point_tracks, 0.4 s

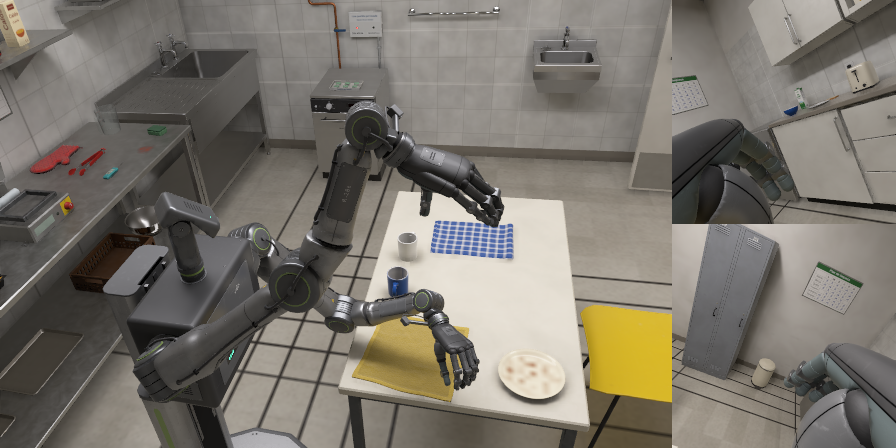R 230 -27 1059, 34 71 62, 88 0 -48, 114, tips 18 -13 147, 25 124 148, 5 125 149, -15 125 145, -33 123 122. L 332 448 1607, 10 99 -4, -39 7 92, 36, tips 18 -29 148, 25 -83 149, 5 -83 149, -15 -83 145, -33 -86 130. Camera 1459, -9 -82 -57
0: (444.3, 158.6, 0.984)
1: (424.0, 208.8, 1.091)
2: (494.6, 208.1, 1.026)
3: (0.018, -0.013, 0.147)
4: (0.025, 0.124, 0.148)
5: (0.005, 0.125, 0.149)
6: (-0.015, 0.125, 0.145)
7: (-0.033, 0.123, 0.122)
10: (447.4, 338.5, 1.611)
11: (446.2, 379.1, 1.632)
12: (457.7, 382.7, 1.581)
13: (0.018, -0.029, 0.148)
14: (0.025, -0.083, 0.149)
15: (0.005, -0.083, 0.149)
16: (-0.015, -0.083, 0.145)
17: (-0.033, -0.086, 0.130)

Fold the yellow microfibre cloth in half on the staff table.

10: (446.7, 346.9, 1.618)
11: (444.3, 379.8, 1.674)
12: (453.2, 389.2, 1.621)
13: (0.018, -0.028, 0.148)
14: (0.025, -0.082, 0.149)
